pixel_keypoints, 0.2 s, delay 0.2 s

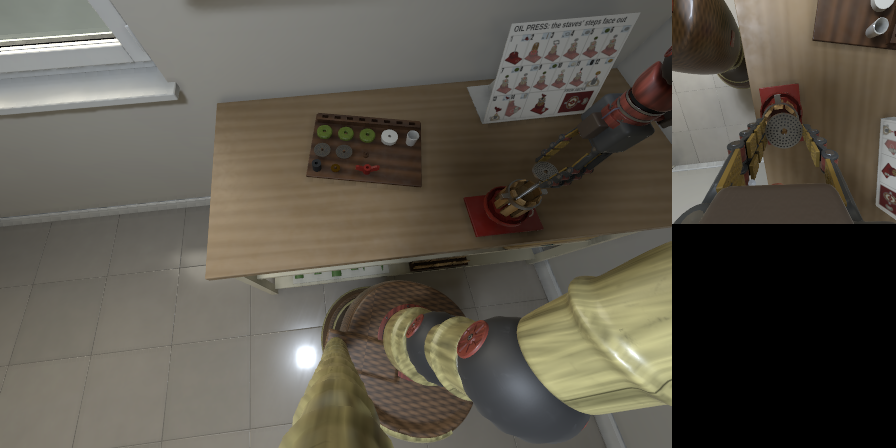R 507 -130 609, -1 36 93, -4 -93 36, 57. Base. Camera 779, 0 -36 -93

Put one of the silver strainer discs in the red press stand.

R760379527718445525709410518 B500500500
